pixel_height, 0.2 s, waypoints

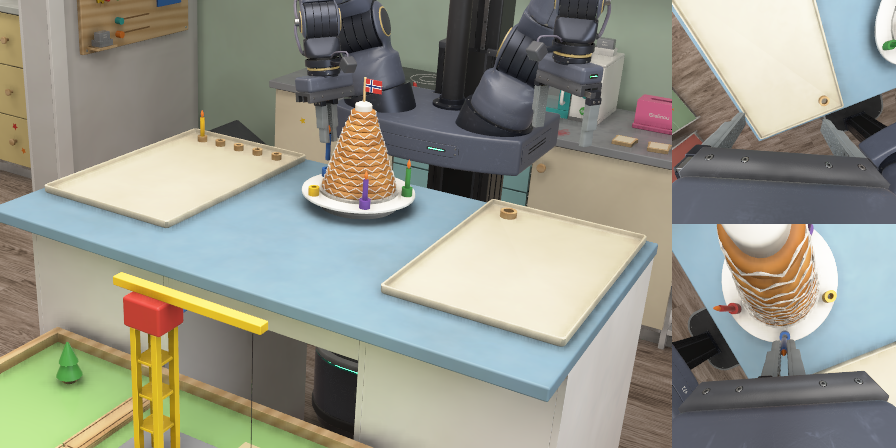R 12 590 1855, 11 98 -13, -77 0 -64, 9. L 410 486 1622, 0 100 0, -49 0 87, 110. Base. Camera 704, 2 39 92, 100 -5 0

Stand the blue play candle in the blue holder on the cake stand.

R327138107500500500498 L561128218 B500500500
